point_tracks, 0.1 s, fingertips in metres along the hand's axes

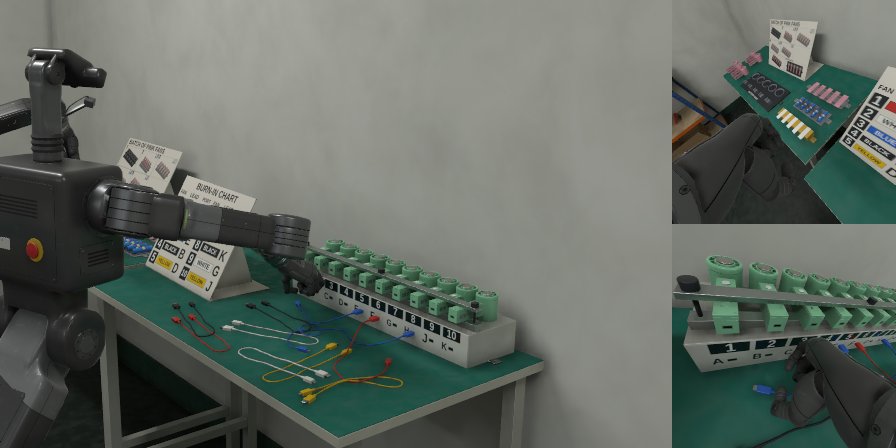R -87 186 2271, -3 83 56, 100 0 5, 14, tips 17 27 107, 17 67 108, 7 44 74, -10 40 66, -21 39 60. L -721 -156 2434, 29 93 22, 30 13 -94, 14, tips 17 -27 107, 17 -67 108, 7 -44 74, -10 -40 66, -21 -39 59. Base. Camera 776, 1 -97 -25
0: (302.3, 257.0, 2.204)
1: (295.6, 293.7, 2.271)
2: (308.4, 293.6, 2.272)
3 thumb: (0.017, 0.027, 0.107)
4 index: (0.017, 0.067, 0.108)
5 middle: (0.007, 0.044, 0.074)
6 ring: (-0.010, 0.040, 0.066)
7 little: (-0.021, 0.039, 0.060)
10: (63.9, 127.0, 2.407)
11: (79.3, 168.2, 2.418)
12: (79.0, 167.3, 2.450)
13 thumb: (0.017, -0.027, 0.107)
14 index: (0.017, -0.067, 0.108)
15 middle: (0.007, -0.044, 0.074)
16 ring: (-0.010, -0.040, 0.066)
17 little: (-0.021, -0.039, 0.059)
base: (0.000, 0.000, 0.000)

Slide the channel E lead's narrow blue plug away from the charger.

0: (301.7, 258.6, 2.208)
1: (294.9, 295.1, 2.275)
2: (307.9, 295.1, 2.276)
3 thumb: (0.016, 0.026, 0.107)
4 index: (0.018, 0.068, 0.108)
10: (64.0, 127.0, 2.407)
11: (79.3, 168.2, 2.418)
12: (79.0, 167.3, 2.450)
13 thumb: (0.018, -0.026, 0.107)
16 ring: (-0.010, -0.041, 0.066)
17 little: (-0.021, -0.039, 0.060)
